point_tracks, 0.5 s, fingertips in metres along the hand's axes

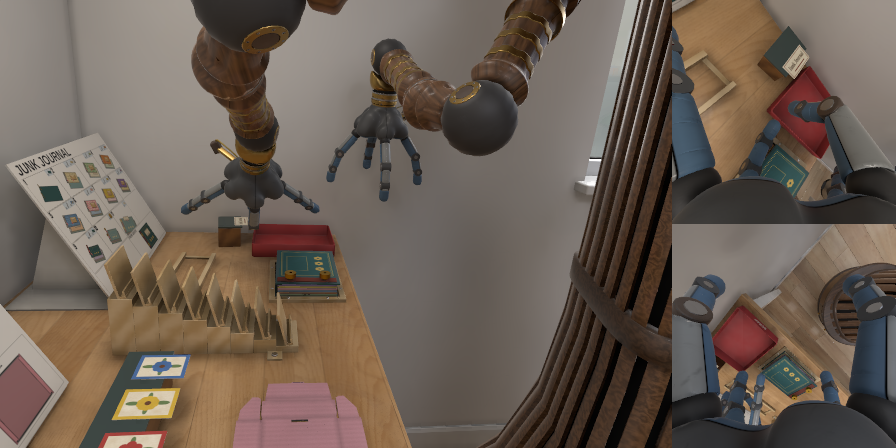R 96 -116 1152, -8 90 43, 12 44 -89, 195, tips 0 -109 179, 109 0 178, 0 110 178, -110 0 178. L -195 -26 1081, -18 52 83, -13 -85 51, 24, tips 0 22 179, 146 0 157, 0 -21 178, -146 0 158. Base. Camera 434, 6 -95 -30
0: (379.5, 129.0, 1.100)
1: (366.1, 162.4, 1.248)
2: (382.7, 193.1, 1.057)
3 thumb: (0.000, -0.109, 0.179)
4 index: (0.109, 0.000, 0.178)
5 middle: (0.000, 0.110, 0.178)
6 ring: (-0.110, 0.000, 0.178)
10: (252.9, 181.2, 0.981)
11: (251.0, 204.3, 1.092)
12: (251.6, 219.9, 1.070)
13 thumb: (0.000, 0.022, 0.179)
14 index: (0.146, 0.000, 0.157)
15 middle: (0.000, -0.021, 0.178)
16 ring: (-0.146, 0.000, 0.158)
base: (0.000, 0.000, 0.000)

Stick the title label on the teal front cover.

0: (379.5, 129.2, 1.101)
1: (366.2, 162.7, 1.249)
2: (382.4, 193.2, 1.057)
4 index: (0.109, 0.000, 0.179)
5 middle: (0.000, 0.109, 0.178)
6 ring: (-0.109, 0.000, 0.178)
10: (250.0, 196.9, 1.055)
11: (247.4, 213.4, 1.169)
12: (248.0, 229.1, 1.149)
13 thumb: (0.000, 0.023, 0.179)
14 index: (0.146, 0.000, 0.158)
16 ring: (-0.147, 0.000, 0.158)
